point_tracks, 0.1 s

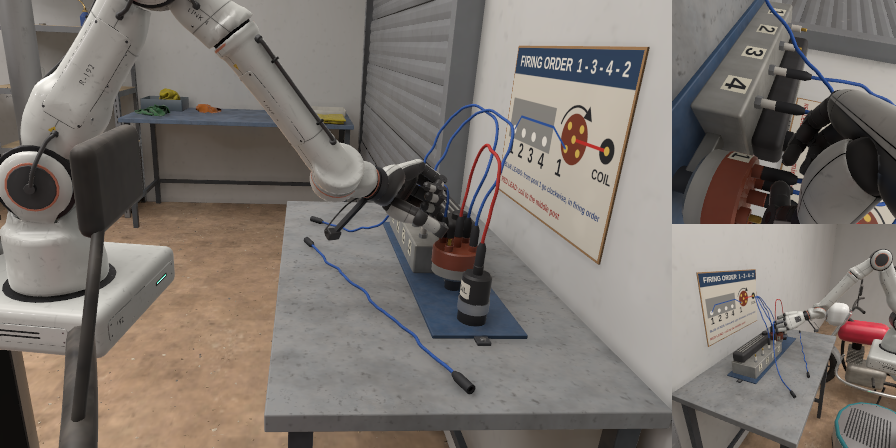R 228 3 1046, 86 50 10, 12 -40 91, 10, tips 25 44 155, 25 89 157, 9 62 106, -14 57 99, -30 55 84. Base. Camera 474, 4 -94 -33
0: (396.7, 194.6, 1.033)
1: (447.2, 227.3, 1.032)
2: (446.1, 221.3, 1.060)
3: (0.025, 0.044, 0.155)
4: (0.025, 0.089, 0.157)
5: (0.009, 0.062, 0.106)
6: (-0.014, 0.057, 0.099)
7: (-0.030, 0.055, 0.084)
base: (0.000, 0.000, 0.000)

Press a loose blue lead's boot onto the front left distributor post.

0: (392.7, 192.7, 1.034)
1: (443.3, 225.9, 1.030)
2: (442.1, 219.1, 1.062)
3: (0.024, 0.041, 0.155)
4: (0.025, 0.091, 0.157)
6: (-0.014, 0.057, 0.098)
7: (-0.030, 0.055, 0.085)
